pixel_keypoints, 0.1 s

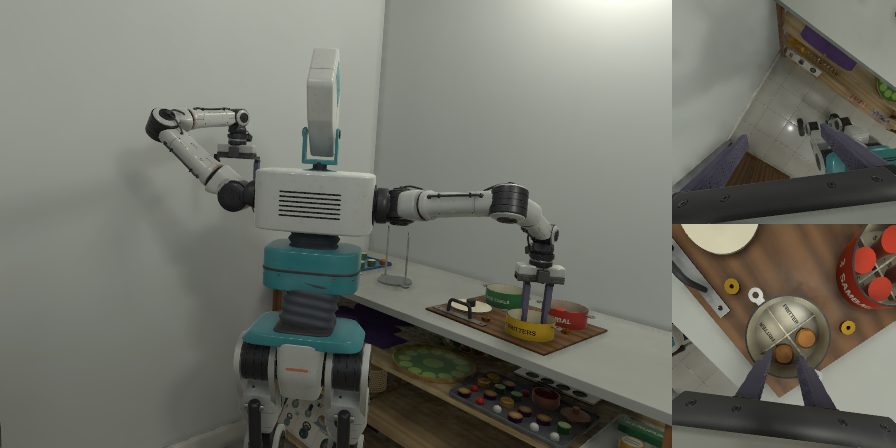R 587 283 1438, -5 99 16, 99 7 -13, 44. L -356 -115 1725, -6 99 15, 99 8 -12, 128. Base. Camera 527, 6 -99 -15

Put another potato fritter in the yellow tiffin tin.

R705566503687623503713627503 L401400500 B500500500
